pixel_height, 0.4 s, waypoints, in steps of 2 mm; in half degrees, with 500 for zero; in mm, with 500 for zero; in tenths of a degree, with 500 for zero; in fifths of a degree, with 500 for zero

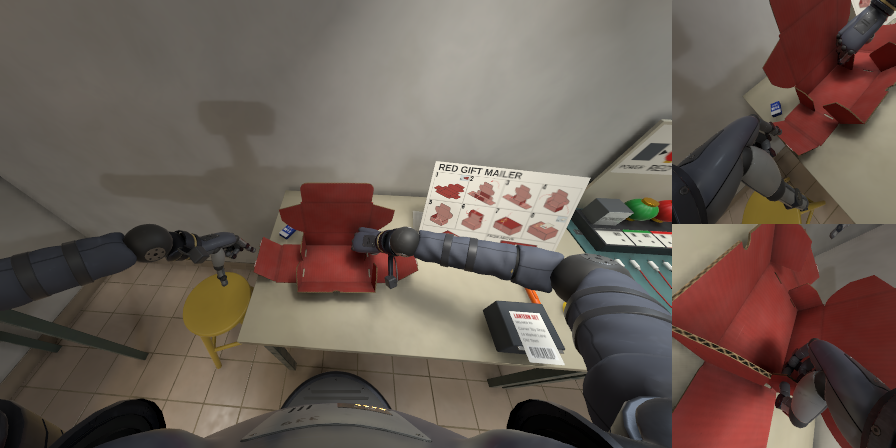R 100 628 418, 18 87 45, -97 7 25, 0, tips 16 36 105, 20 50 105, 7 45 59, -10 43 56, -22 42 51. L -264 541 311, 19 97 -13, -40 -5 -92, 70, tips 15 12 123, 15 -102 125, 6 -43 74, -10 -40 66, -21 -39 60. Base. Head 0 50. Camera 1442, 0 76 64, 100 0 0

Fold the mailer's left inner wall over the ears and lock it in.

R366252397498500499500t505520488i503484488m500499504r500499500l501499500 L232273442490472491499t500500500i500497499m500500500r500501500l500500500 B500500500 E500500
